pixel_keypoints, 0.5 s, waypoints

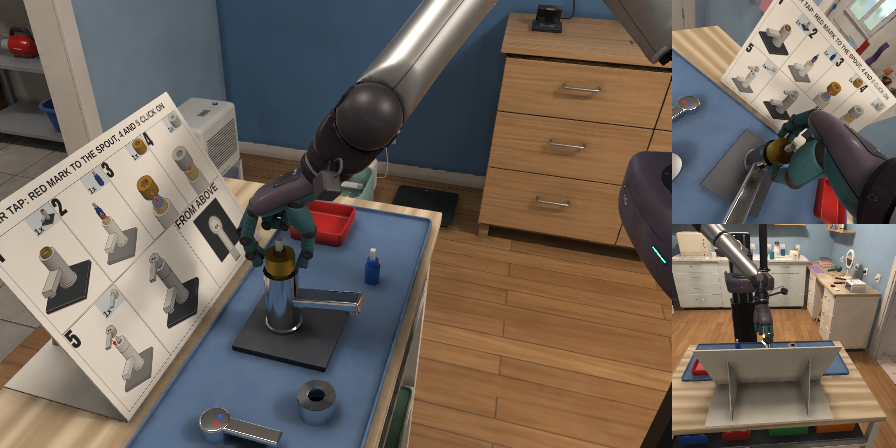R -76 45 783, 0 83 56, -98 -11 17, 45, tips 15 17 124, 24 77 125, 6 76 125, -10 40 66, -21 39 59. Base. Camera 614, 0 -83 -56

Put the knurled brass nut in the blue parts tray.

R439432498444569469441524528t500500500i500499500m500499500r500500500l500500500 B500500500
